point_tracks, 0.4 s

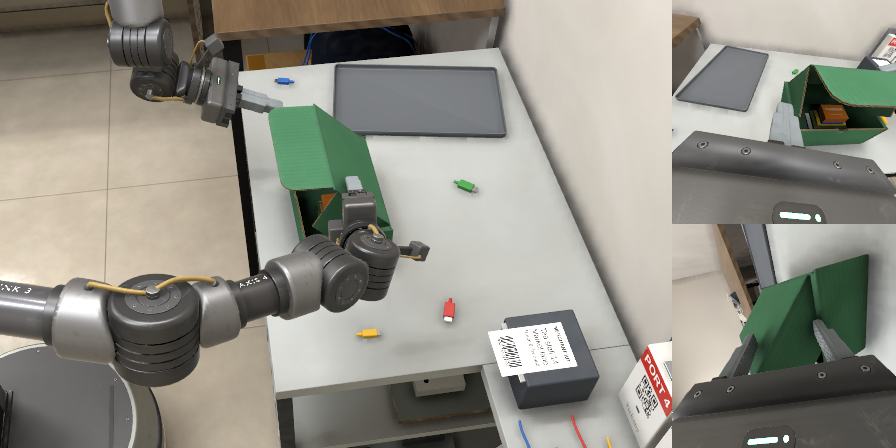R 27 -25 1283, -8 -39 92, 3 92 40, 79. L -106 -202 1398, 92 22 32, 0 82 -58, 0. Base. Camera 1120, 1 -63 -78
0: (360.3, 238.5, 1.173)
1: (351.5, 178.0, 1.264)
2: (353.0, 235.7, 1.303)
10: (205.8, 86.9, 1.360)
11: (273.2, 110.3, 1.392)
12: (273.6, 101.8, 1.404)
base: (0.000, 0.000, 0.000)

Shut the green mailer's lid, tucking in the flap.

0: (360.0, 239.7, 1.178)
1: (351.1, 179.5, 1.269)
2: (352.4, 237.5, 1.308)
10: (207.6, 49.8, 1.304)
11: (269.9, 92.6, 1.327)
12: (273.7, 84.5, 1.339)
